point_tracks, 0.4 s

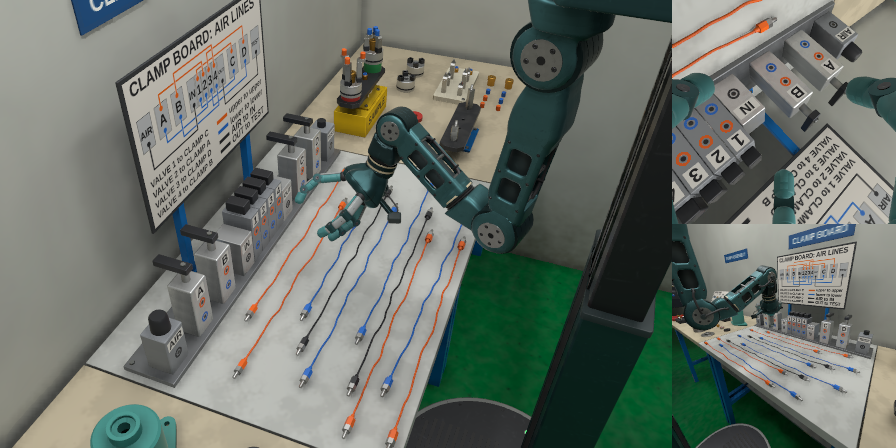R -32 -7 1251, -77 63 7, -44 -45 -78, 104, tips 0 -64 153, 51 29 153, -51 29 153. Base. Camera 973, 0 -77 -64
0: (365.6, 181.8, 1.242)
1: (332.6, 233.3, 1.300)
2: (304.0, 205.0, 1.203)
3: (0.000, -0.064, 0.153)
4: (0.051, 0.029, 0.153)
5: (-0.051, 0.029, 0.153)
base: (0.000, 0.000, 0.000)

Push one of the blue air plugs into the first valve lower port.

0: (354.9, 193.1, 1.246)
1: (326.7, 245.2, 1.293)
2: (304.5, 231.7, 1.215)
3: (0.000, -0.051, 0.153)
4: (0.035, 0.020, 0.146)
5: (-0.035, 0.020, 0.146)
